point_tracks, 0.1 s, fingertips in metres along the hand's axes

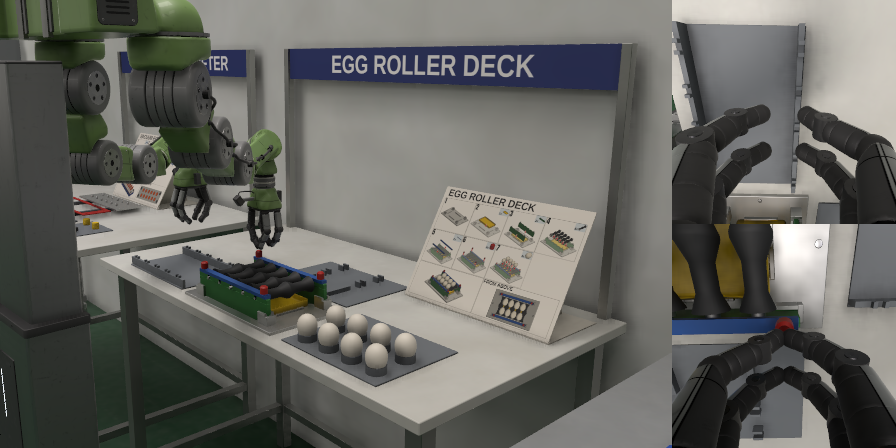R -188 49 1857, -1 97 22, -66 -17 73, 0, tips 19 -6 147, 18 6 147, -18 5 147, -18 -6 146. L -418 -19 2035, -1 97 23, 76 -14 63, 22, tips 18 18 147, 18 -19 147, -18 -19 147, -18 19 146. Base. Camera 1434, 0 -97 -23
0: (263.2, 196.9, 1.830)
1: (266.1, 242.1, 1.850)
2: (261.7, 240.7, 1.864)
3 thumb: (0.019, -0.006, 0.147)
4 index: (0.018, 0.006, 0.147)
5 middle: (-0.018, 0.005, 0.147)
6 ring: (-0.018, -0.006, 0.146)
10: (189.2, 175.6, 2.008)
11: (197.3, 215.5, 2.048)
12: (184.5, 217.5, 2.022)
13 thumb: (0.018, 0.018, 0.147)
14 index: (0.018, -0.019, 0.147)
15 middle: (-0.018, -0.019, 0.147)
16 ring: (-0.018, 0.019, 0.146)
base: (0.000, 0.000, 0.000)

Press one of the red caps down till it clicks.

0: (252.8, 195.2, 1.807)
1: (256.0, 241.0, 1.827)
2: (251.7, 239.5, 1.841)
3 thumb: (0.019, 0.003, 0.143)
4 index: (0.018, -0.007, 0.141)
5 middle: (-0.018, -0.005, 0.142)
6 ring: (-0.018, 0.005, 0.141)
10: (189.2, 175.4, 2.007)
11: (197.3, 215.3, 2.048)
12: (184.5, 217.3, 2.021)
13 thumb: (0.018, 0.019, 0.147)
15 middle: (-0.018, -0.018, 0.147)
16 ring: (-0.018, 0.018, 0.146)
